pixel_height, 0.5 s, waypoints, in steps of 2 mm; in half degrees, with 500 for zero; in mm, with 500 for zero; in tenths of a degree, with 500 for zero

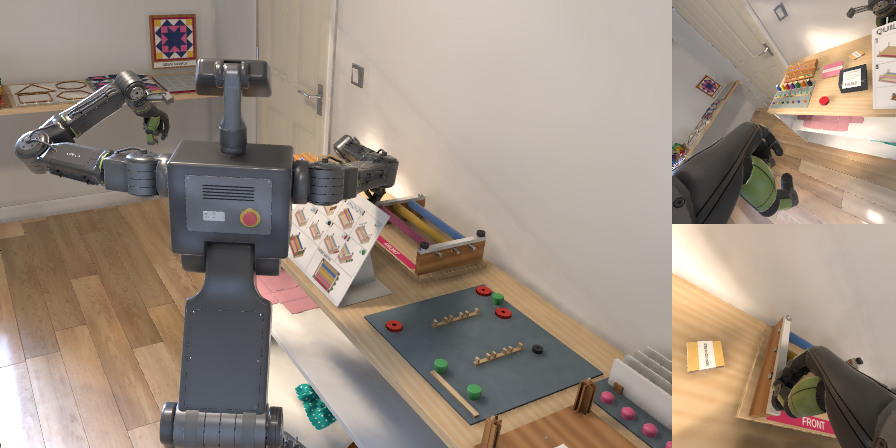R 173 930 2108, 1 100 -1, 97 0 25, 0, tips 25 50 118, 23 56 125, 5 55 125, -10 43 56, -22 41 51. L -483 689 1881, 1 100 0, -26 0 -97, 16, tips 17 -26 107, 17 -69 108, 6 -44 74, -10 -40 66, -22 -39 60. Base. Camera 1857, 3 44 90, 100 -6 0

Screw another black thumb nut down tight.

R364196463501498501500t494513494i498484494m500485493r500500500l500500500 L158143584500500500501t500500500i500500500m500500500r500501500l501500500 B500500500
